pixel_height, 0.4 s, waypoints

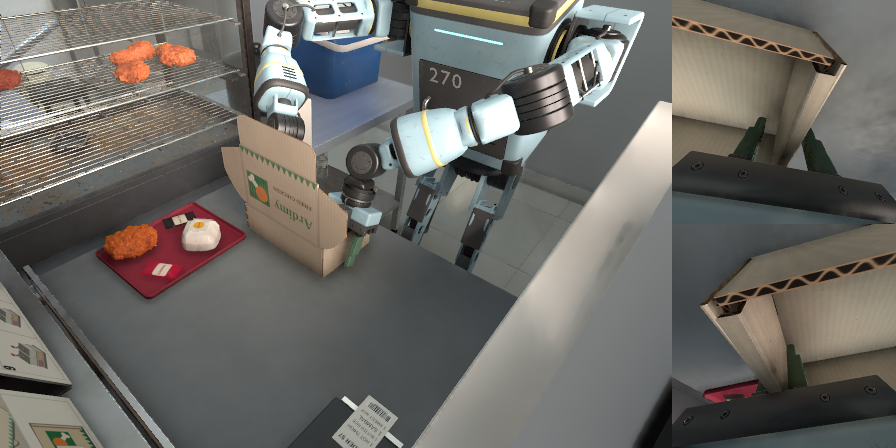R -156 609 819, -25 93 -27, 75 1 -66, 9. L 22 597 662, -25 93 -28, 75 0 -67, 49. Base. Camera 630, 2 61 79, 100 -3 0

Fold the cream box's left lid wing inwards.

R265216009500500501499 L347223133504499494500 B500500500
